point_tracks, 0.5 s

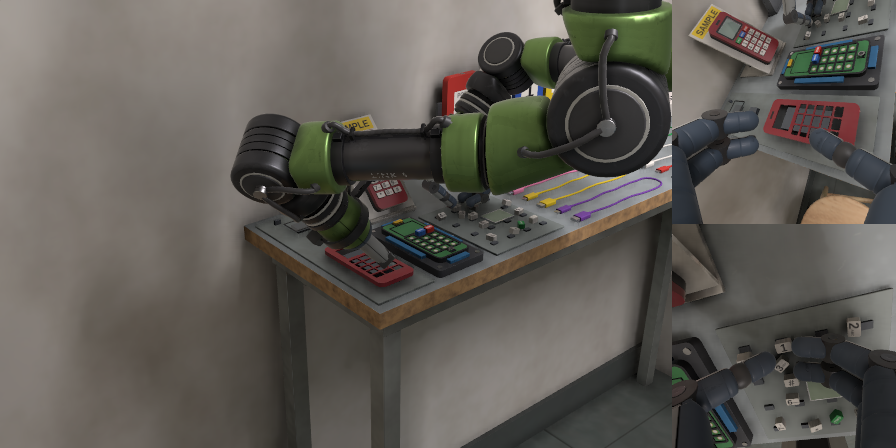R 197 -28 1277, -2 92 40, 89 -17 43, 13, tips 0 -15 129, 12 15 130, -12 15 130. L 25 4 1052, 20 11 97, 69 68 -22, 40, tips 0 29 130, 12 -28 131, -12 -28 131. Base. Camera 534, -3 -90 -42
0: (463.9, 133.6, 1.228)
1: (449.2, 207.1, 1.270)
2: (466.0, 203.8, 1.284)
3: (0.000, -0.015, 0.129)
4: (0.012, 0.015, 0.130)
5: (-0.012, 0.015, 0.130)
10: (335.7, 215.0, 0.935)
11: (370.2, 241.4, 1.045)
12: (338.3, 210.1, 1.059)
13: (0.000, 0.029, 0.130)
14: (0.012, -0.028, 0.131)
15: (-0.012, -0.028, 0.131)
base: (0.000, 0.000, 0.000)

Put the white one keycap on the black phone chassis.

0: (463.9, 136.0, 1.230)
1: (450.7, 209.1, 1.272)
2: (464.7, 206.3, 1.284)
3: (0.000, -0.011, 0.129)
4: (0.012, 0.011, 0.130)
5: (-0.012, 0.011, 0.130)
10: (335.8, 214.9, 0.935)
11: (370.4, 241.4, 1.045)
12: (338.4, 210.1, 1.059)
13: (0.000, 0.030, 0.130)
